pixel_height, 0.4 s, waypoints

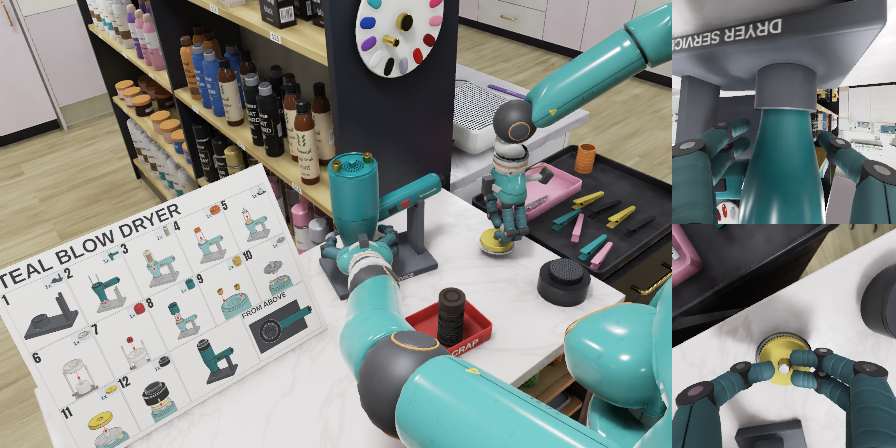R 260 695 861, -1 100 0, 21 1 -98, 14, tips 0 -17 129, 12 14 130, -12 14 130. L -10 650 814, -9 34 94, -100 -1 -9, 74, tips 0 46 145, 12 -45 147, -12 -45 147. Base. Camera 735, -5 60 80, 100 8 0

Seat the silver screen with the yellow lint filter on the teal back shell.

R499233036500499500499t500502501i500501501m500501501 L357238085500500500501t500500500i500500500m500500500 B500500500
